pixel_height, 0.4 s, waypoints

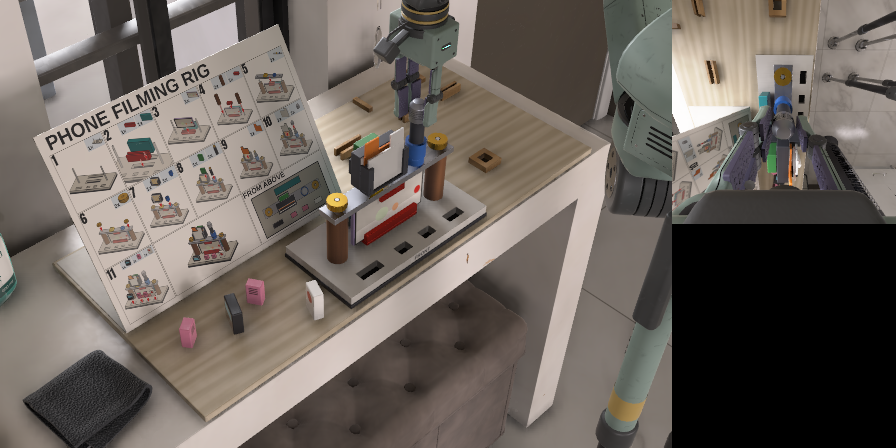R 118 808 1127, 0 100 0, 68 0 -74, 32. Base. Camera 1039, 0 68 74, 100 0 0

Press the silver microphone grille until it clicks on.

R418104236500500500505 B500500500
